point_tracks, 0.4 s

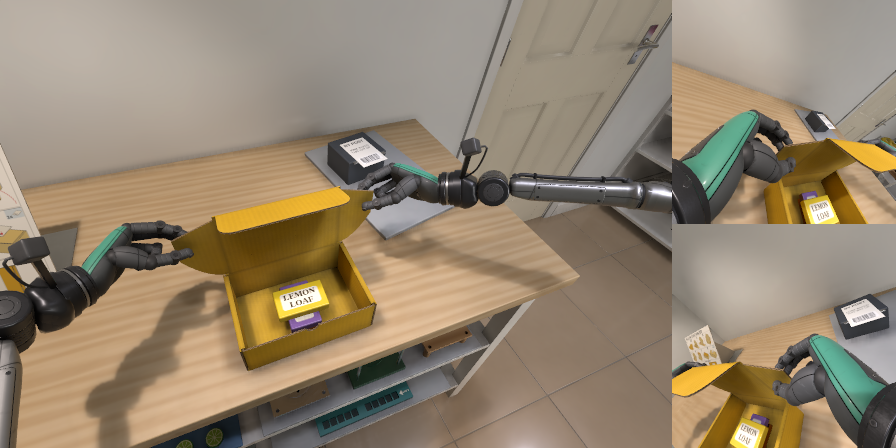R 55 -46 652, -87 49 2, -37 -68 64, 13, tips 15 32 124, 24 59 125, 6 62 125, -10 40 66, -22 39 60. L -245 35 556, 84 1 54, 39 68 -62, 14, tips 15 -31 124, 23 -61 125, 6 -59 125, -10 -40 66, -21 -39 59. Base. Camera 614, 3 -70 -72
0: (420.2, 167.1, 0.650)
1: (367.9, 204.3, 0.641)
2: (360.5, 193.2, 0.662)
3: (0.015, 0.032, 0.124)
4: (0.024, 0.059, 0.125)
5: (0.006, 0.062, 0.125)
6: (-0.010, 0.040, 0.066)
7: (-0.022, 0.039, 0.060)
10: (89.9, 246.6, 0.491)
11: (182.9, 252.6, 0.546)
12: (180.4, 237.4, 0.567)
13: (0.015, -0.031, 0.124)
14: (0.023, -0.061, 0.125)
15: (0.006, -0.059, 0.125)
16: (-0.010, -0.040, 0.066)
17: (-0.021, -0.039, 0.059)
base: (0.000, 0.000, 0.000)

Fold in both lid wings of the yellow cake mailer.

0: (420.2, 167.1, 0.650)
1: (366.4, 202.1, 0.645)
2: (361.9, 195.3, 0.658)
3: (0.015, 0.039, 0.124)
4: (0.024, 0.051, 0.126)
5: (0.006, 0.055, 0.125)
6: (-0.011, 0.040, 0.066)
7: (-0.021, 0.040, 0.060)
10: (89.9, 246.6, 0.491)
11: (182.4, 249.8, 0.550)
12: (180.8, 240.1, 0.563)
13: (0.015, -0.038, 0.124)
14: (0.023, -0.055, 0.125)
15: (0.006, -0.051, 0.125)
